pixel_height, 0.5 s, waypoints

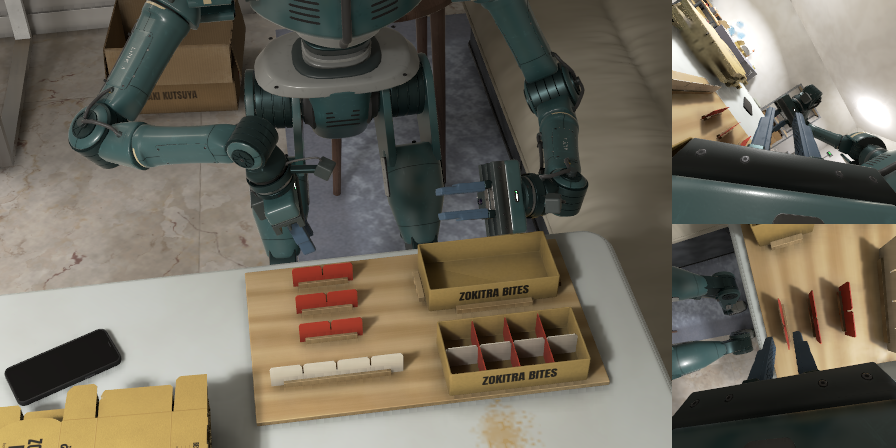R -95 1189 1269, 31 95 3, 12 0 -99, 26. L 120 1113 1255, -91 -22 -34, -8 -71 70, 26. Base. Camera 1301, -3 67 74, 100 4 0

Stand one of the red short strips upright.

R319268041500501500500 L446202188 B500500500
